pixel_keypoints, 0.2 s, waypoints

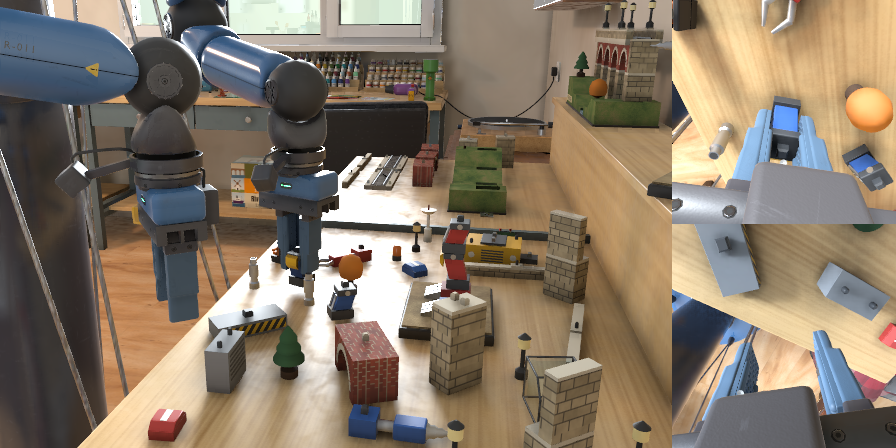R -166 77 681, 0 96 28, 44 26 -86, 50. L -48 49 876, 0 96 29, 83 16 -54, 23. Base. Camera 1138, 0 -96 -29

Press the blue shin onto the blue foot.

R333441500 L462389490469525498457521484 B500500500
